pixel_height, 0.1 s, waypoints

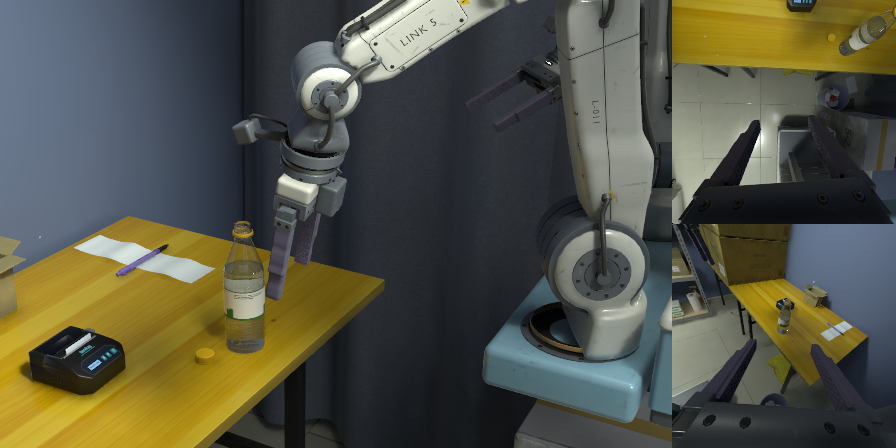R 247 449 1513, -84 45 -31, -38 -7 92, 80. L -45 496 1029, -16 97 18, 37 -11 92, 70. Camera 804, 1 39 92, 100 -2 0

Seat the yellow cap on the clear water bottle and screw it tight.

R415128322500501500500 L224264281495541494492
